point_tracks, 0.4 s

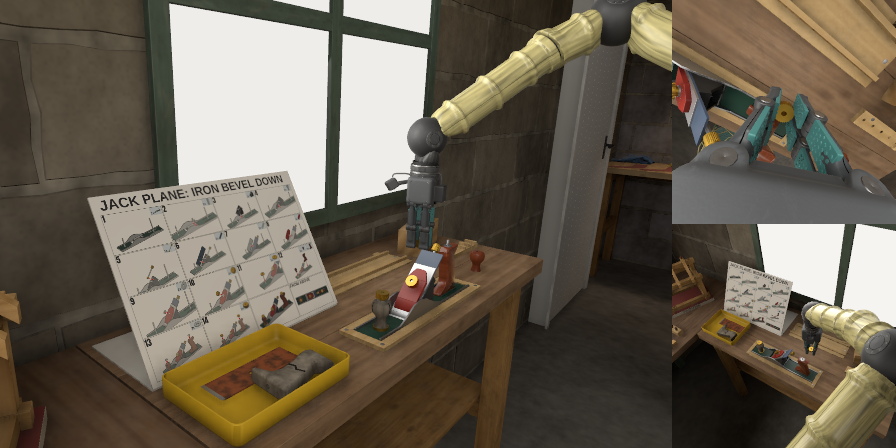R 191 35 1124, -3 97 25, 41 -22 89, 19. Base. Camera 426, 3 -97 -26
0: (422.4, 186.7, 1.094)
1: (416.2, 240.4, 1.107)
2: (420.5, 236.3, 1.141)
base: (0.000, 0.000, 0.000)

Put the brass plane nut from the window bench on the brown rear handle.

0: (447.5, 157.2, 1.030)
1: (443.2, 214.2, 1.047)
2: (442.9, 211.2, 1.075)
